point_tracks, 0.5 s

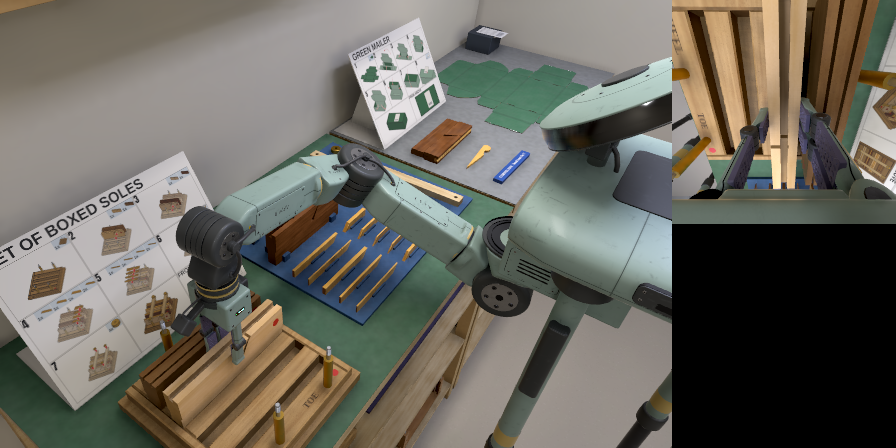R -182 206 861, -4 77 64, -81 -40 43, 34. Base. Camera 831, 3 -77 -64
0: (219.0, 297.5, 0.785)
1: (238.2, 354.3, 0.850)
2: (215.1, 338.2, 0.873)
base: (0.000, 0.000, 0.000)

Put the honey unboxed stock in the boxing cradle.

0: (219.2, 299.6, 0.787)
1: (235.7, 354.5, 0.854)
2: (217.4, 341.7, 0.872)
